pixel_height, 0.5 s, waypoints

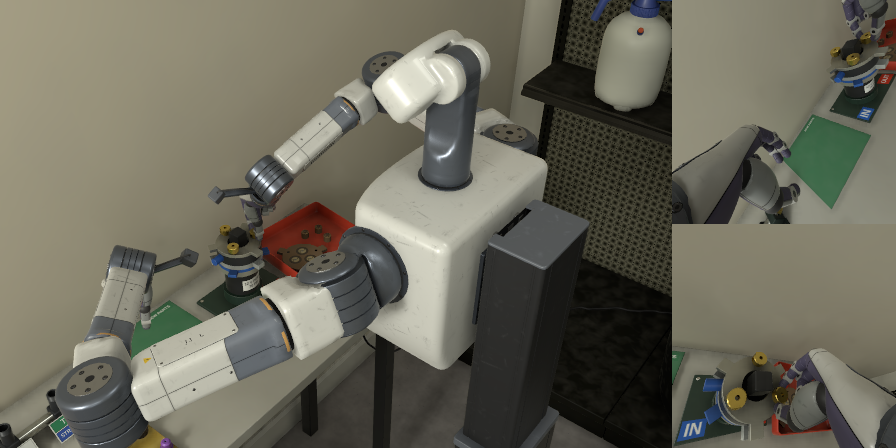R -183 1054 1362, 0 100 0, -33 0 94, 10, tips 10 30 124, 16 64 125, 7 45 63, -10 43 56, -22 42 51. L -373 1046 1101, 0 100 0, 43 0 -90, 38, tips 15 -20 124, 24 -73 125, 6 -73 125, -10 -40 66, -22 -39 59. Base. Camera 1227, -1 61 80, 100 1 0

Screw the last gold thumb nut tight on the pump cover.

R254230173500501500532t504479500i499520501m500500508r500499505l500499504 L141312181500500500499t500500500i500499500m500499500r500500500l500500500
